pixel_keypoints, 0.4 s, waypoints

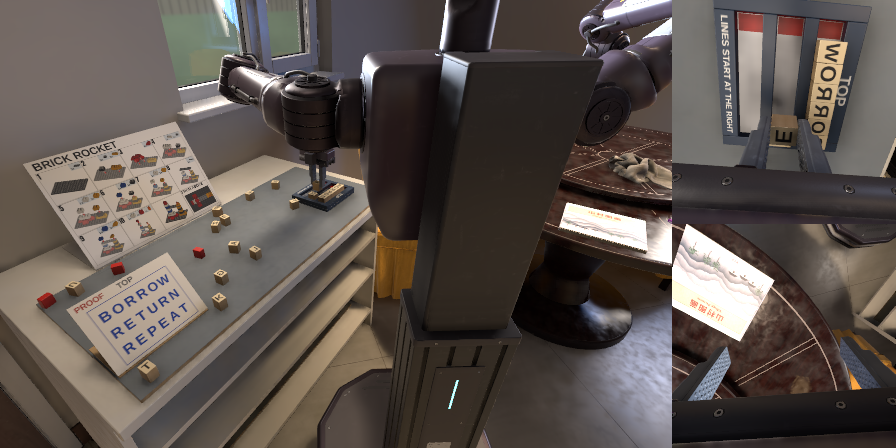R 647 -243 938, 1 85 53, -100 2 -2, 110. L -60 -141 1165, 1 84 54, 83 30 -48, 25. Base. Camera 582, -1 -85 -53

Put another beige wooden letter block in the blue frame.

R754295500760364500713365500 L480387503484438508479437498 B500500500
